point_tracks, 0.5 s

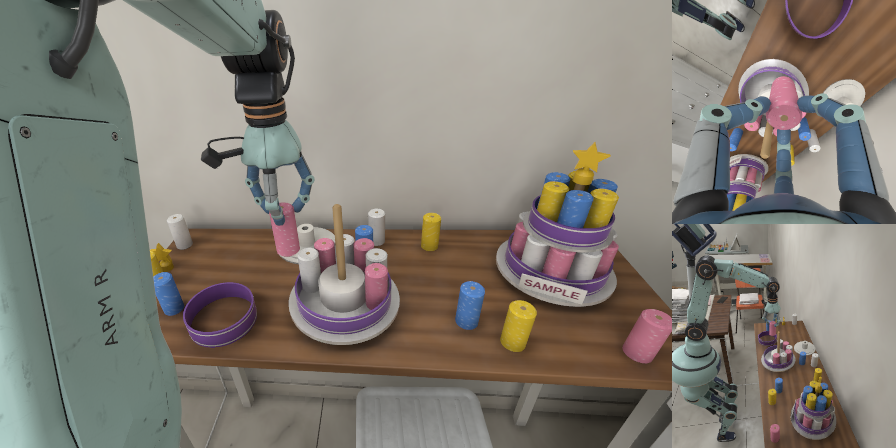R -92 -25 605, 6 83 55, 1 -55 84, 36, tips 0 -26 146, 23 13 146, -23 13 146. Base. Camera 559, -7 -83 -55
0: (269.1, 139.5, 0.540)
1: (278.0, 217.0, 0.582)
2: (282.6, 199.9, 0.629)
3: (0.000, -0.026, 0.146)
4: (0.023, 0.013, 0.146)
5: (-0.023, 0.013, 0.146)
base: (0.000, 0.000, 0.000)

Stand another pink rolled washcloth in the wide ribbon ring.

0: (286.6, 154.8, 0.555)
1: (295.1, 226.7, 0.604)
2: (297.5, 213.9, 0.638)
3: (0.000, -0.011, 0.140)
4: (0.005, 0.002, 0.137)
5: (-0.004, 0.002, 0.137)
